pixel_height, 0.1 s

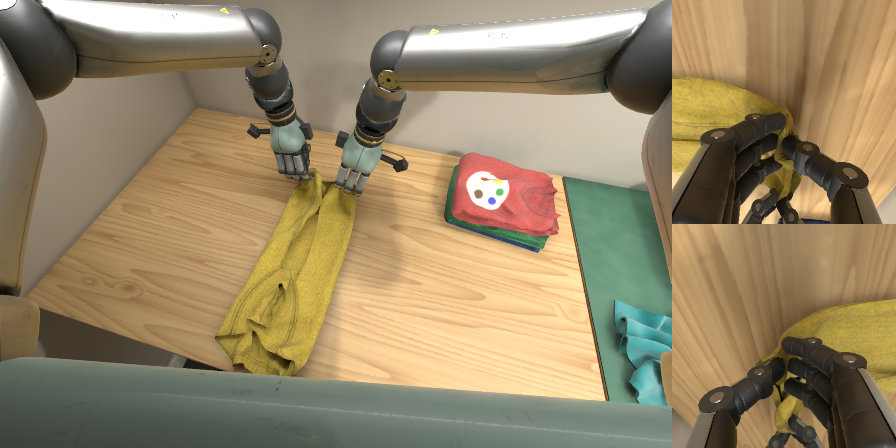R 34 516 460, -19 98 6, -31 0 -95, 0, tips 0 -8 143, 23 7 145, 0 10 147, -23 6 145. L -79 515 498, 19 98 -6, 31 0 95, 1, tips 0 7 143, 23 -7 145, 0 -11 147, -23 -6 145. Base. Head 4 56. Camera 594, 0 83 55, 100 0 0

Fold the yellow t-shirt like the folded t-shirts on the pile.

R348180097509500498499t500502499i500499500m500497499r500500500 L300168098508501497499t500498499i500500500m500506497r500500500 B500500500
